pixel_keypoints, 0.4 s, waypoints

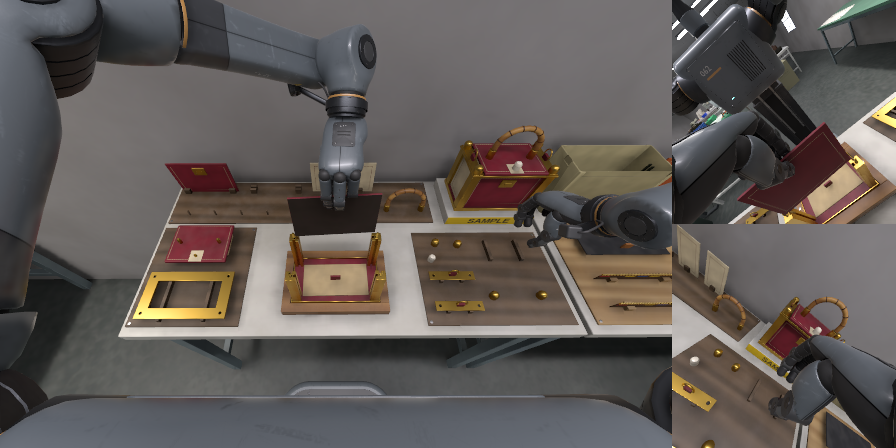R 400 15 571, 0 57 82, -1 -82 57, 32, tips 17 22 123, 26 71 125, 6 71 124, -13 40 66. L -4 -44 488, 0 67 74, 5 -74 67, 0, tips 17 -38 123, 24 -54 124, 6 -52 125, -13 -42 57. Base. Head 0 55. Camera 1405, 0 -57 -82

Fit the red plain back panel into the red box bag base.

R731453496697528495685492501t500500500i500501500m500500500r500501499 L498380519497461516497472517t501480492i499509497m500509495r500501500 B500500500 E501500
